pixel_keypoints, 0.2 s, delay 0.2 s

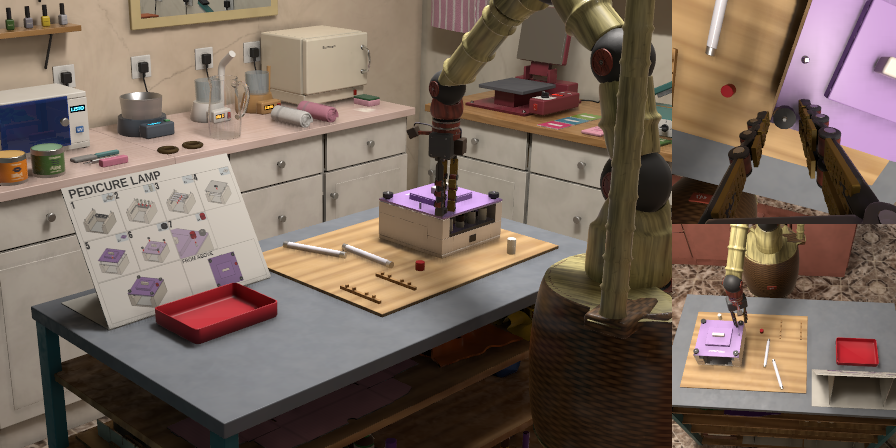R 250 -45 2375, 0 95 32, 43 -29 86, 35. Base. Camera 844, 0 -95 -31

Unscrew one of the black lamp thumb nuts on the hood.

R607396500602474503608467497
